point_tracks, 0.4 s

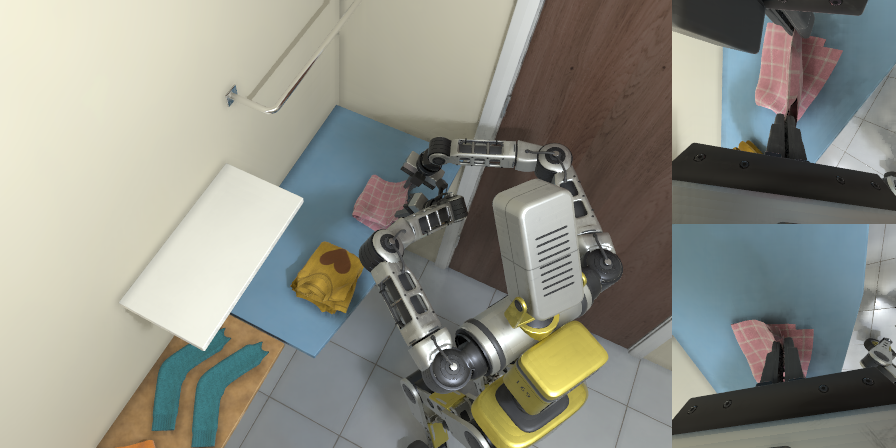R 219 -115 1788, -29 39 88, 84 54 4, 4. L 186 -25 1726, -59 7 81, 65 64 42, 2. Base. Camera 1554, 0 -50 -86
0: (425.2, 165.6, 1.683)
1: (405.0, 182.3, 1.787)
2: (411.7, 186.7, 1.788)
10: (429.1, 210.7, 1.629)
11: (401.7, 216.7, 1.730)
12: (397.1, 211.8, 1.721)
base: (0.000, 0.000, 0.000)

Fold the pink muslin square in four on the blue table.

0: (433.0, 162.6, 1.638)
1: (405.7, 175.4, 1.738)
2: (412.3, 181.0, 1.742)
10: (426.7, 203.6, 1.590)
11: (397.0, 209.2, 1.688)
12: (392.9, 204.5, 1.679)
